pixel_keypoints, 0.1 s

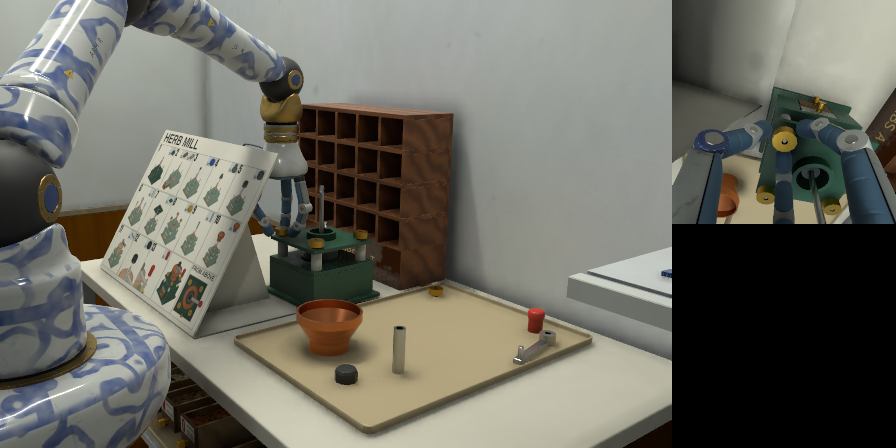R -94 5 1163, -1 97 23, 91 -8 40, 30, tips 0 -23 147, 20 11 147, -20 11 147. Base. Camera 1219, 1 -97 -23

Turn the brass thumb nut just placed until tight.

R445401500434505501458501499t500502500i498500500m501499500 B500500500
